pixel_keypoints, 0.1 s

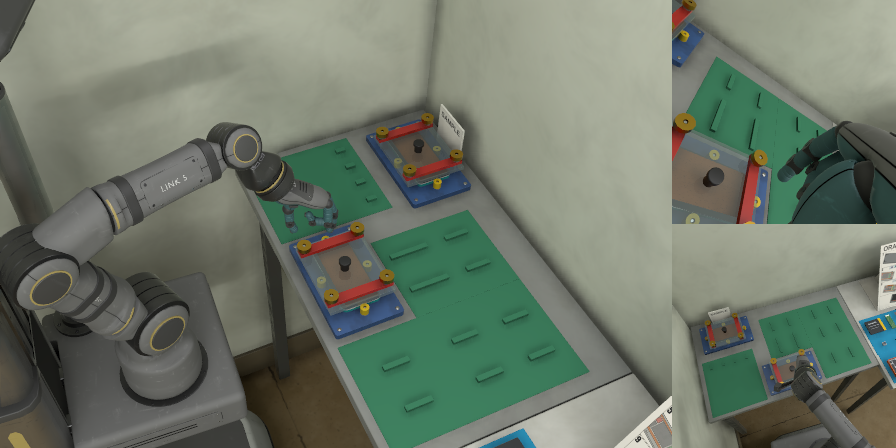R -39 5 1260, 0 66 75, 100 1 -1, 29, tips 12 11 104, 13 68 105, 5 36 62. Base. Camera 1923, 0 -66 -75

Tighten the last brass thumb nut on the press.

done
